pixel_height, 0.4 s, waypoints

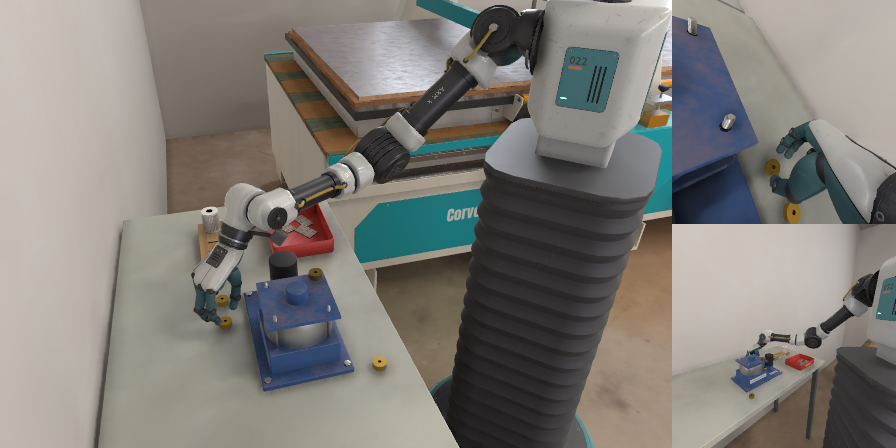R -230 712 811, 0 100 0, -63 0 -78, 32, tips 15 23 124, 24 70 126, 6 71 125, -9 40 66, -21 39 59. Base. Camera 754, 0 53 85, 100 1 0

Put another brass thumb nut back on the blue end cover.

R224319017500500500484t500511500i500494500m500489500r500500499l500500500 B500500500
